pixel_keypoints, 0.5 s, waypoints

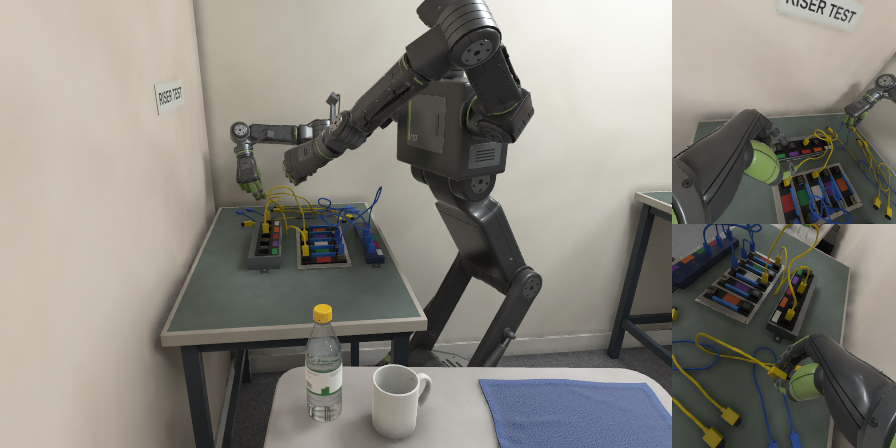R -262 -103 1573, 24 79 56, 7 56 -83, 7, tips 15 36 125, 24 59 125, 7 58 125, -10 43 56, -22 42 51. L -86 -127 1121, -4 36 93, 99 -11 8, 15, tips 15 -26 124, 15 -68 125, 7 -43 74, -10 -40 66, -22 -39 60. Base. Camera 553, -1 -94 -35

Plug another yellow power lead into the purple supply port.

R414408498427451495426454501t501513496i499495498m499492496r500499501l500500500 L467383498477419498460421498t500500500i500500500m500500499l500500500 B424594411
